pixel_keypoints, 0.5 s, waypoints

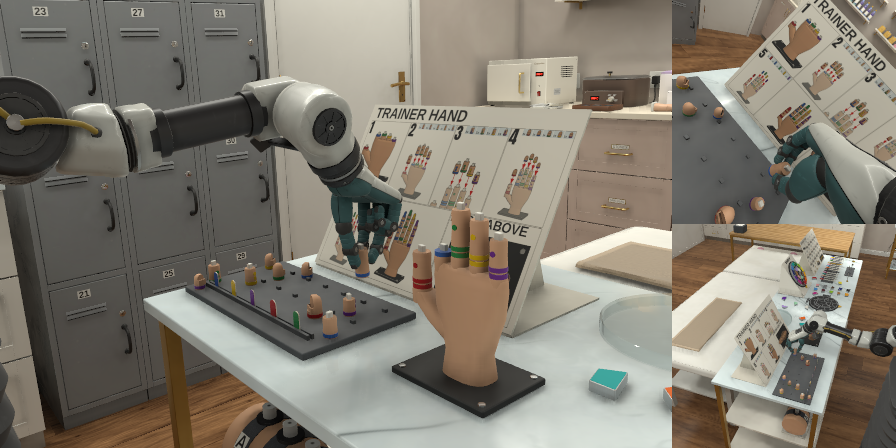R 35 43 861, 6 97 23, 59 -22 78, 12, tips 14 31 124, 24 57 125, 6 59 125, -10 42 56, -22 42 51. Base. Camera 331, -5 -97 -24

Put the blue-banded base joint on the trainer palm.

R532378452531518456539513447t501509498i499495498m500497499r500500500l500500500 B500500500
